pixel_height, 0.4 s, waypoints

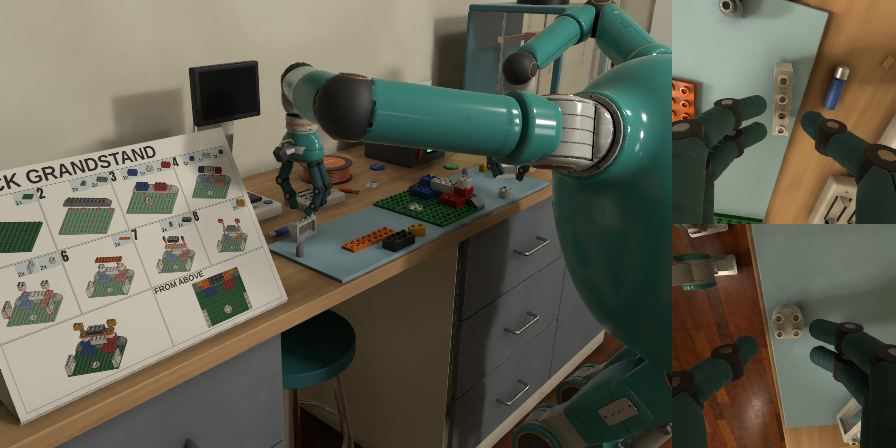R 400 423 1387, 0 100 0, -67 0 74, 39, tips 0 -28 145, 12 27 146, -12 28 147. L -65 415 1150, -1 100 1, -84 -1 55, 25, tips 0 22 146, 12 -21 147, -12 -21 147. Base. Camera 494, 0 37 93, 100 0 0

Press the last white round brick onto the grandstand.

R506180048500501500500t500500500i500499500m500500500 L302203079500500500501t500500500i500500500m500500500 B500500500
